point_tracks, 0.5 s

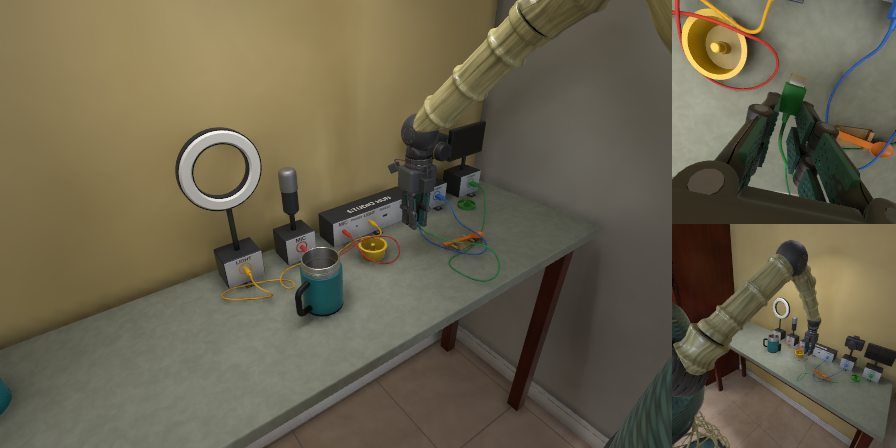R 205 -15 1026, 4 87 50, 89 -26 38, 19. Base. Camera 624, -4 -86 -51
0: (416.1, 174.8, 0.966)
1: (407.3, 219.3, 1.018)
2: (419.3, 215.5, 1.033)
base: (0.000, 0.000, 0.000)

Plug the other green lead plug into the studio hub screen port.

0: (408.8, 173.3, 1.036)
1: (403.7, 214.1, 1.092)
2: (409.1, 211.9, 1.101)
